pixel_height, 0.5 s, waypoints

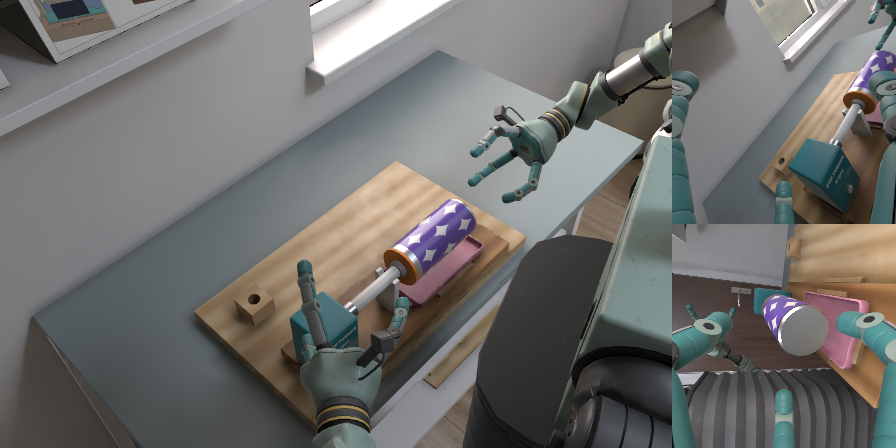R 235 819 889, -81 23 -54, 37 91 -17, 96, tips 0 -56 146, 49 28 146, -48 28 147. L -32 686 504, -3 7 100, 100 5 3, 142, tips 0 82 147, 71 -41 147, -71 -41 147. Base. Camera 989, -4 72 69, 100 5 0

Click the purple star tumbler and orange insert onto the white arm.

R490169180500500500501t500500500i500500500m500500500 L337307303 B500500500
